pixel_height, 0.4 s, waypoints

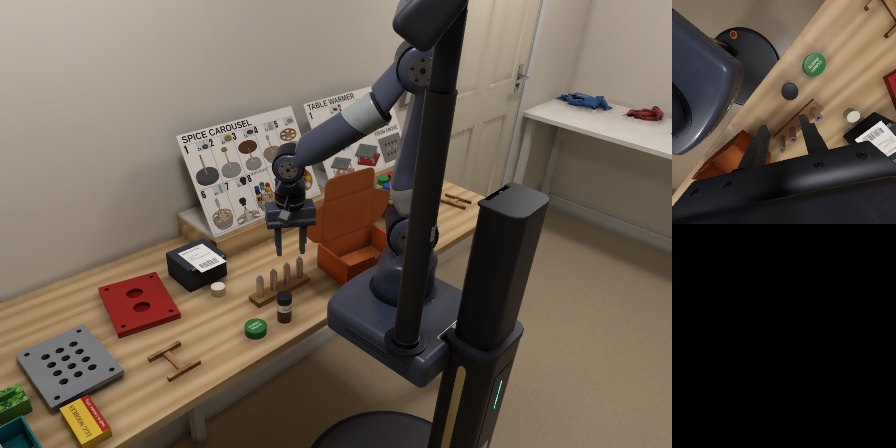R -75 705 1081, 1 100 2, -97 2 -23, 44. Base. Camera 902, 2 50 86, 100 -5 0

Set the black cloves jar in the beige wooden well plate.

R283286105499500501500 B500500500
